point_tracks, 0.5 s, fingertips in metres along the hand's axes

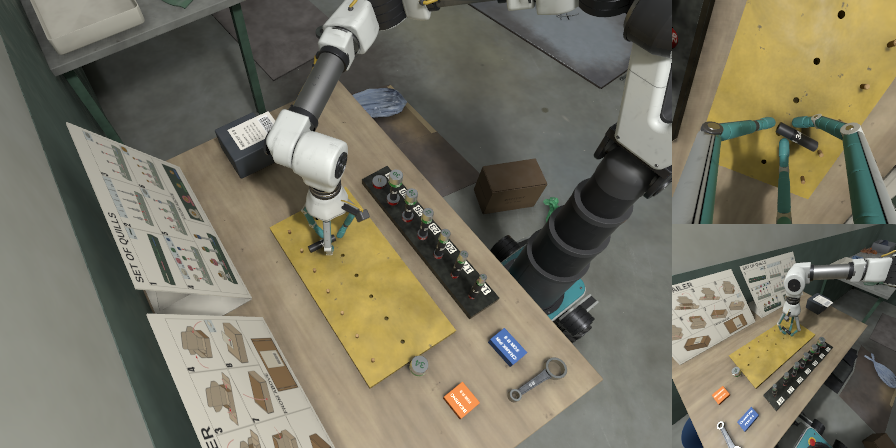R -11 33 1039, 4 49 87, -88 42 -20, 28, tips 0 -21 199, 18 10 199, -18 11 199. Base. Camera 946, -4 -49 -87
0: (326.9, 209.9, 0.934)
1: (339.5, 233.0, 1.043)
2: (320.4, 242.2, 1.034)
3 thumb: (0.000, -0.021, 0.199)
4 index: (0.018, 0.010, 0.199)
5 middle: (-0.018, 0.011, 0.199)
base: (0.000, 0.000, 0.000)

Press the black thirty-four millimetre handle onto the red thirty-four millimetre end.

0: (326.9, 210.1, 0.935)
1: (337.2, 234.3, 1.043)
2: (322.5, 241.4, 1.035)
3 thumb: (0.000, -0.015, 0.199)
4 index: (0.012, 0.007, 0.199)
5 middle: (-0.012, 0.008, 0.199)
